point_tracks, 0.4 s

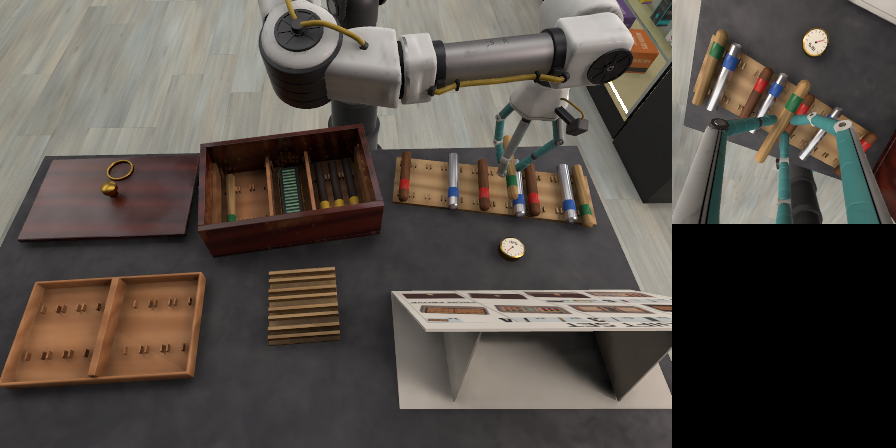R 327 -111 768, 5 54 84, -99 -9 12, 22, tips 0 -18 199, 14 9 199, -14 9 199. Base. Camera 1541, -2 -53 -85
0: (529.4, 116.9, 0.667)
1: (518.4, 165.5, 0.766)
2: (495.6, 163.9, 0.770)
3: (0.000, -0.018, 0.199)
4: (0.014, 0.009, 0.199)
5: (-0.014, 0.009, 0.199)
base: (0.000, 0.000, 0.000)

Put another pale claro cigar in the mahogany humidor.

0: (487.1, 92.8, 0.617)
1: (483.1, 146.4, 0.715)
2: (467.5, 147.1, 0.719)
3: (0.000, -0.015, 0.198)
4: (0.011, 0.006, 0.198)
5: (-0.011, 0.007, 0.198)
